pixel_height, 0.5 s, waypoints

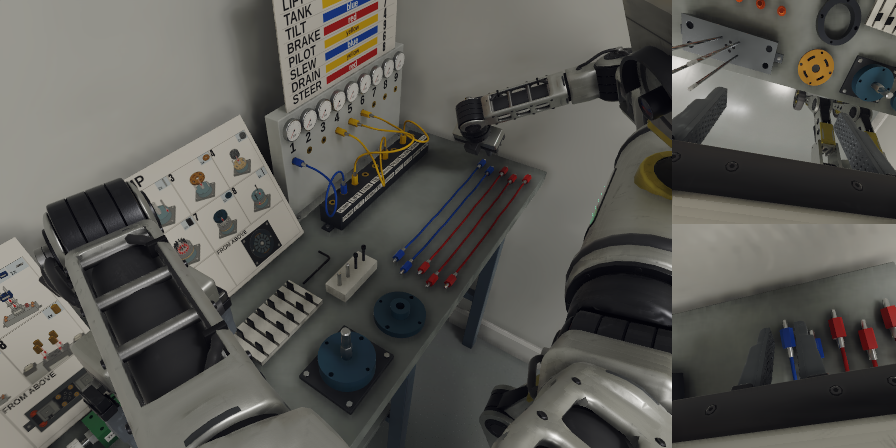R 363 677 1031, 39 77 51, 79 0 -61, 22. L -167 418 233, 0 100 0, 57 0 82, 110. Base. Camera 735, -3 67 74, 100 4 0

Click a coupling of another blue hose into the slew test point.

R480161017501500500500 L183384317 B500500500
